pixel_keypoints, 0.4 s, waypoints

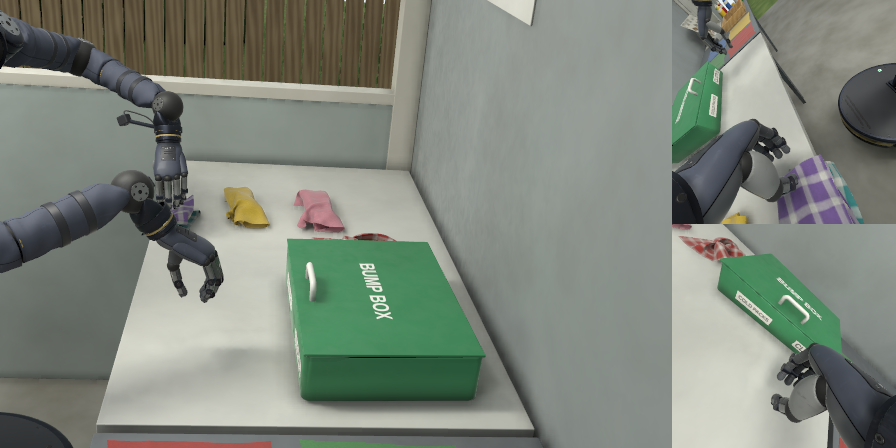R -258 119 1490, -8 92 39, 98 1 19, 21, tips 15 29 124, 21 65 125, 4 65 125, -13 66 122, -27 67 109. L -411 -56 1960, -11 84 53, -20 -54 82, 31, tips 15 -24 124, 21 -70 125, 4 -70 125, -13 -71 121, -27 -72 109. Base. Camera 832, 8 -92 -39

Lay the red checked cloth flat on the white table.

R359506500347597500367596500t500500500i500500500m500500500r500500500 L332377516325439509335452513t500500500i500500500m500500500r500500500l500500500 B500500500
